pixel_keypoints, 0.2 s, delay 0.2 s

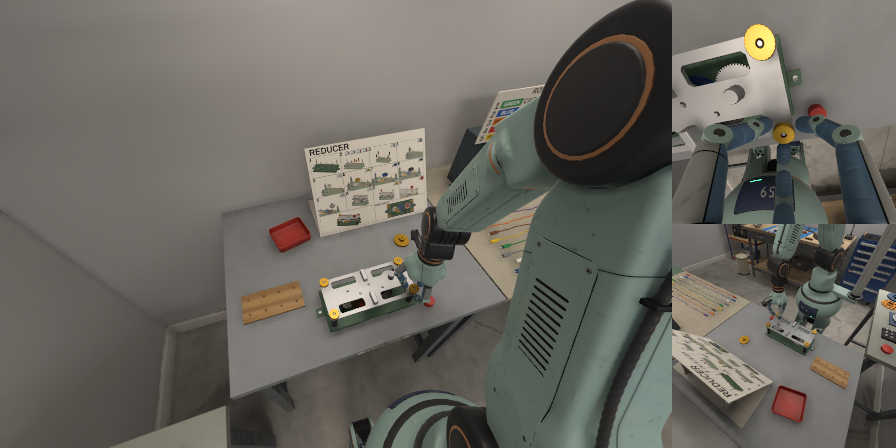R 209 169 684, 0 66 75, 91 31 -27, 31, tips 0 -23 146, 20 12 147, -21 12 147. Base. Camera 715, 0 -65 -76

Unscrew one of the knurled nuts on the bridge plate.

R589557500574583509581604491t500505501i496497500m506497499 B500500500
